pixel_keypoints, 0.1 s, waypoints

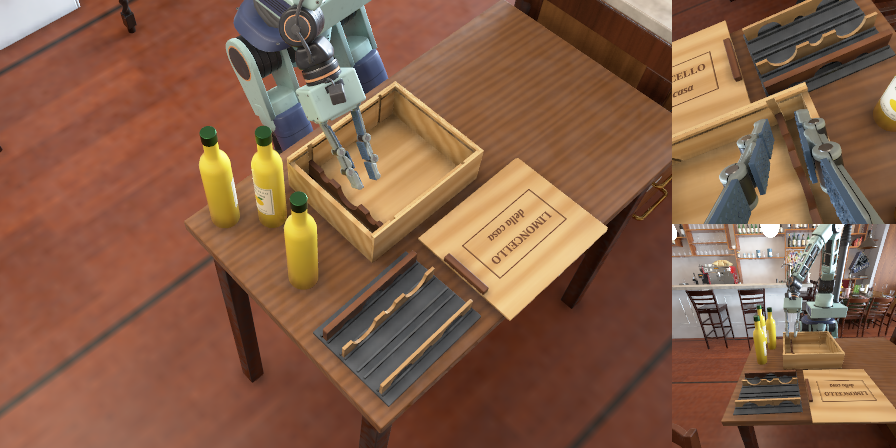R 48 -91 1381, 37 86 36, -82 48 -31, 25. Base. Camera 1287, 1 -53 -85

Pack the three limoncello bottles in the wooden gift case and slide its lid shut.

R515348484542441480518451483 B500500500
